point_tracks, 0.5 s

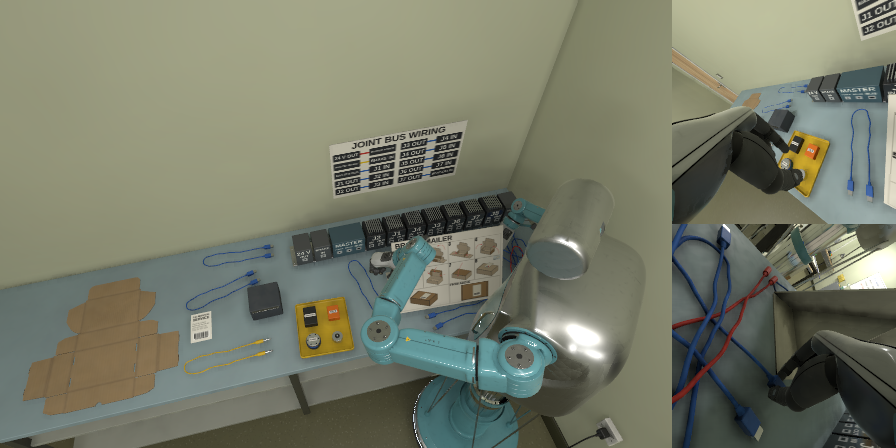R 647 110 1752, -22 47 85, -53 68 -51, 3, tips 15 34 124, 16 59 125, 6 44 69. L 150 161 1350, 5 62 78, 94 24 -26, 17, tips 15 -25 124, 15 -69 125, 7 -43 74. Base. Camera 1492, -5 -63 -78
0: (506.2, 236.5, 1.650)
1: (490.7, 247.4, 1.758)
2: (488.9, 251.2, 1.746)
3: (0.015, 0.034, 0.124)
4: (0.016, 0.059, 0.125)
5: (0.006, 0.044, 0.069)
10: (383.0, 251.8, 1.257)
11: (387.1, 274.7, 1.345)
12: (376.2, 271.6, 1.355)
13: (0.015, -0.025, 0.124)
14: (0.015, -0.069, 0.125)
15: (0.007, -0.043, 0.074)
base: (0.000, 0.000, 0.000)

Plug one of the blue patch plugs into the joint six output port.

0: (489.6, 223.7, 1.667)
1: (479.2, 237.1, 1.773)
2: (476.9, 240.0, 1.764)
3: (0.017, 0.051, 0.118)
4: (0.019, 0.041, 0.118)
5: (0.006, 0.044, 0.065)
10: (382.8, 251.9, 1.257)
11: (387.0, 274.7, 1.345)
12: (376.1, 271.6, 1.355)
13: (0.015, -0.024, 0.124)
15: (0.006, -0.044, 0.074)
